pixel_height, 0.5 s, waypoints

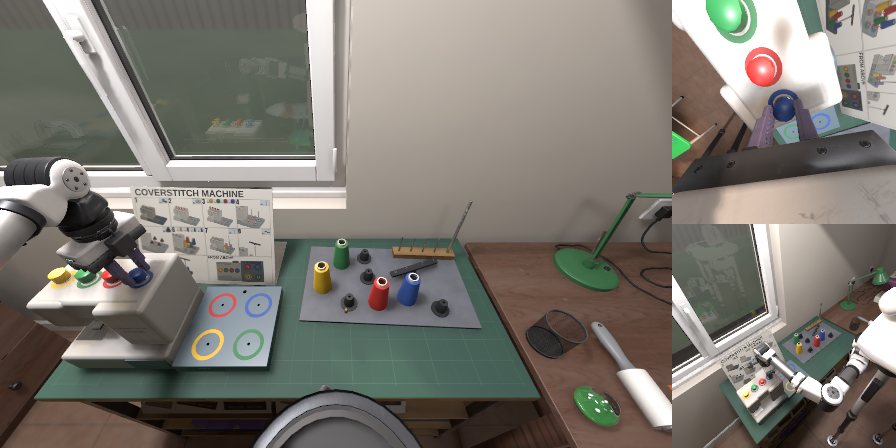R -420 415 310, 1 100 0, 23 0 97, 28. Base. Head 0 42. Camera 659, 0 67 74, 100 0 0

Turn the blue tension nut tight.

R133271245501594500493 B500500500
